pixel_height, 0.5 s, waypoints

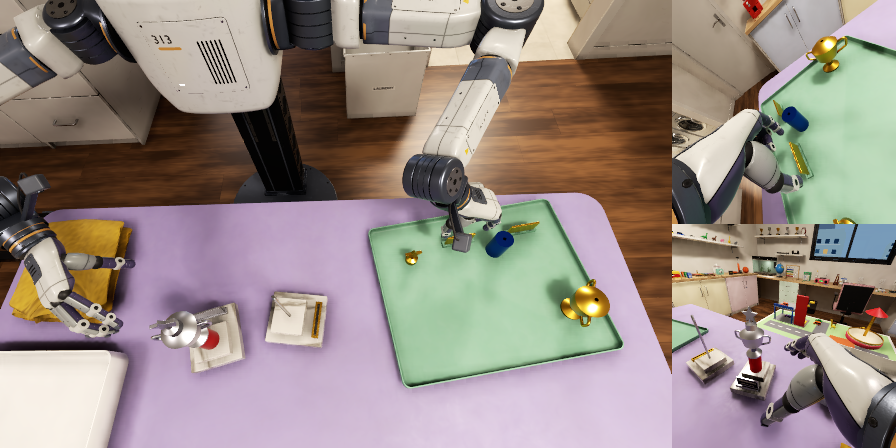R -399 539 147, 61 79 -5, 19 -21 -96, 96, tips 15 -12 123, 21 106 124, 4 106 125, -13 107 122, -28 104 102. L 230 625 289, 1 100 0, -99 1 -16, 48, tips 15 -4 124, 15 -90 126, 6 -43 74, -10 -40 66, -22 -39 59. Base. Camera 700, -5 89 44, 100 6 0

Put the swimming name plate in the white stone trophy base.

R120291161i500500500 L462233055500500500499t500499500i501500500m500500500l500500500
